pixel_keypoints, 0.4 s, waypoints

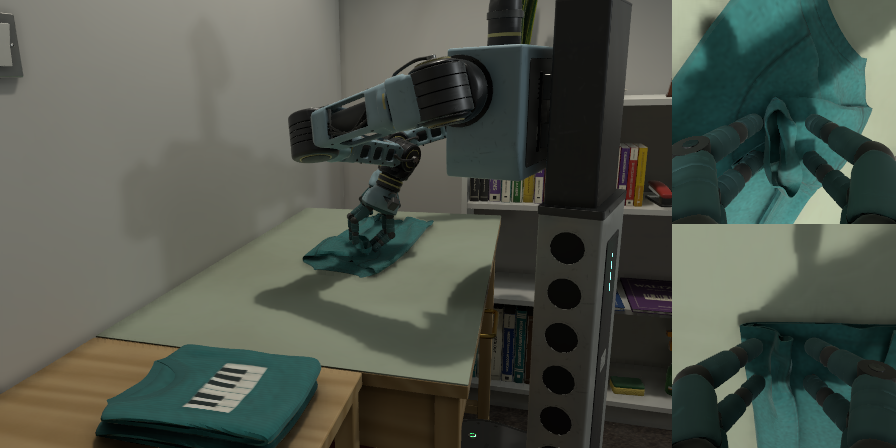R 119 -27 1652, -20 92 34, 90 31 -31, 34, tips 18 -25 131, 19 25 131, -19 25 131, -19 -25 131. L 68 39 1352, -39 91 14, -90 -34 -28, 35, tips 19 25 131, 19 -26 131, -19 -25 131, -19 25 131. Base. Camera 413, -3 -97 -25

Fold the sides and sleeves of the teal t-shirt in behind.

R553367473542429469557433469t500500500i500500500m500500500r500500500 L529386457509460476535466458t500500500i500500500m500499500r500500500
